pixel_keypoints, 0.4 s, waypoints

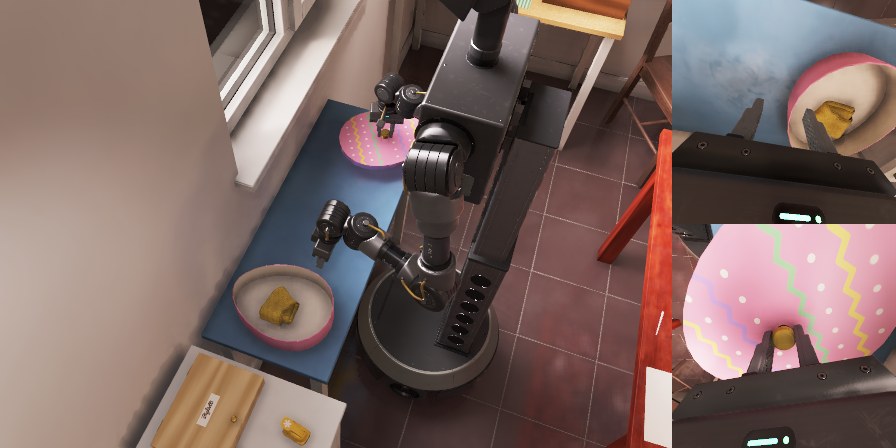R 167 -307 2005, 0 55 84, -100 -7 5, 28. L -34 90 1701, -13 51 85, -37 77 -52, 56. Base. Camera 1610, 0 -55 -84

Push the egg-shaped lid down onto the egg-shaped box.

R562322488563360490557362488 L492515500 B500500500
